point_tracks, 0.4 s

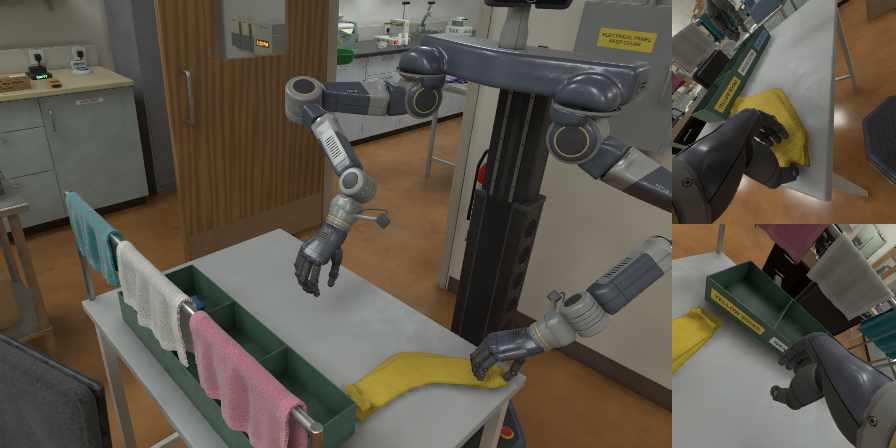R -29 139 1116, -4 89 46, -70 31 -64, 34, tips 14 23 125, 21 71 126, 4 72 125, -12 72 122, -28 74 109. L 345 322 1087, -13 87 48, 97 22 -14, 45, tips 15 -17 124, 21 -77 125, 4 -77 125, -12 -77 121, -28 -79 109. Base. Camera 794, 4 -89 -46
0: (323.7, 238.2, 1.061)
1: (330.7, 280.2, 1.134)
2: (313.4, 289.5, 1.099)
3: (0.014, 0.023, 0.125)
4: (0.021, 0.071, 0.126)
5: (0.004, 0.072, 0.125)
6: (-0.012, 0.072, 0.122)
7: (-0.028, 0.074, 0.109)
10: (509.5, 328.2, 1.030)
11: (508.2, 374.2, 1.083)
12: (478.2, 366.5, 1.092)
13: (0.015, -0.017, 0.124)
14: (0.021, -0.077, 0.125)
15: (0.004, -0.077, 0.125)
16: (-0.012, -0.077, 0.121)
17: (-0.028, -0.079, 0.109)
base: (0.000, 0.000, 0.000)

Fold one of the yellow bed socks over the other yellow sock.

0: (323.8, 238.2, 1.061)
1: (330.8, 280.2, 1.134)
2: (313.4, 289.5, 1.099)
3: (0.015, 0.022, 0.125)
10: (509.2, 329.6, 1.032)
11: (508.0, 375.5, 1.085)
12: (477.9, 367.7, 1.094)
14: (0.021, -0.076, 0.125)
